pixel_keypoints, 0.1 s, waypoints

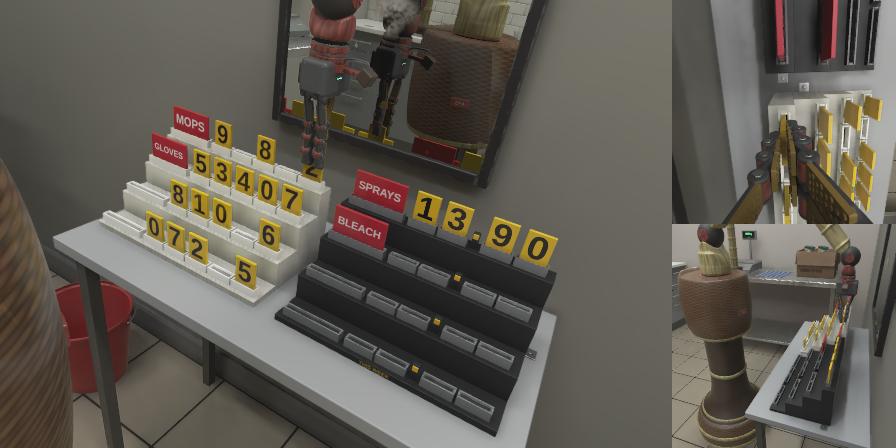R -38 -127 860, -14 85 50, -50 38 -78, 5. Base. Camera 1272, 13 -86 -49

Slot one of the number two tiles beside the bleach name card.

R487301500481395497476399502 B500500500
